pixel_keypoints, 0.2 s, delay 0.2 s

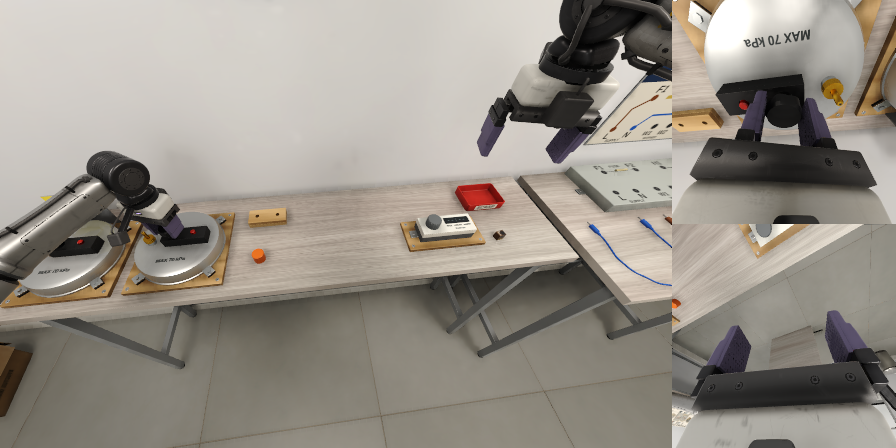R 284 -119 383, 0 62 78, 99 13 -10, 94. L -420 10 620, 0 63 78, -98 -15 13, 41. Base. Camera 592, 0 -62 -78

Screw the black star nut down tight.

R742249500 L301453500318501502344508498 B500500500
